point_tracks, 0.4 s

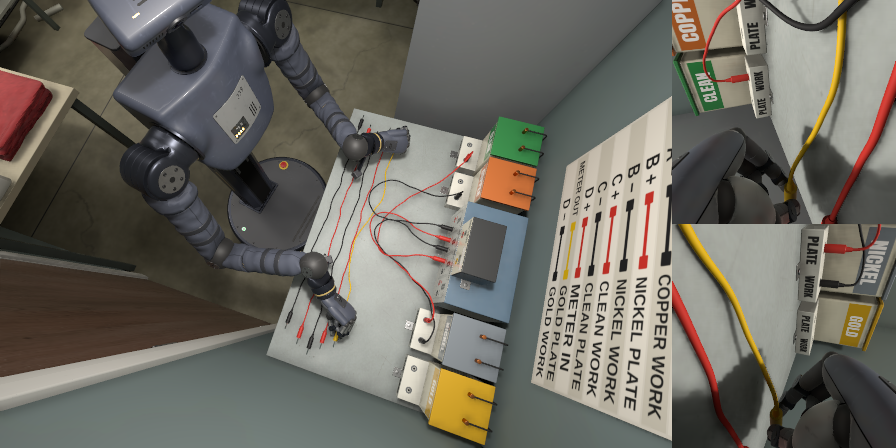R 2 308 894, -22 90 38, 95 28 -14, 0, tips 15 37 124, 17 59 126, 6 44 66, -10 41 57, -22 40 52. L 209 -292 1044, 30 -60 74, -94 -31 13, 0, tips 15 -38 124, 16 -60 126, 7 -44 67, -9 -40 59, -21 -40 54. Base. Camera 975, -5 -26 -97
0: (345.5, 297.8, 0.849)
1: (332.5, 331.3, 0.896)
2: (339.2, 333.6, 0.893)
3: (0.015, 0.037, 0.124)
4: (0.017, 0.059, 0.126)
5: (0.006, 0.044, 0.066)
6: (-0.010, 0.041, 0.057)
7: (-0.022, 0.040, 0.052)
10: (392.6, 150.1, 0.956)
11: (395.7, 133.5, 1.046)
12: (401.6, 135.1, 1.043)
13: (0.015, -0.038, 0.124)
14: (0.016, -0.060, 0.126)
15: (0.007, -0.044, 0.067)
16: (-0.009, -0.040, 0.059)
17: (-0.021, -0.040, 0.054)
base: (0.000, 0.000, 0.000)

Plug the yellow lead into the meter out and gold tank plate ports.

0: (346.2, 304.9, 0.793)
1: (333.8, 334.2, 0.859)
2: (340.5, 337.5, 0.854)
3: (0.017, 0.049, 0.120)
4: (0.019, 0.044, 0.121)
5: (0.006, 0.045, 0.063)
6: (-0.011, 0.042, 0.056)
7: (-0.021, 0.041, 0.051)
10: (389.3, 153.2, 0.909)
11: (398.8, 137.1, 0.997)
12: (404.6, 140.0, 0.993)
13: (0.016, -0.049, 0.120)
14: (0.018, -0.046, 0.121)
15: (0.007, -0.044, 0.063)
16: (-0.010, -0.042, 0.056)
17: (-0.021, -0.041, 0.052)
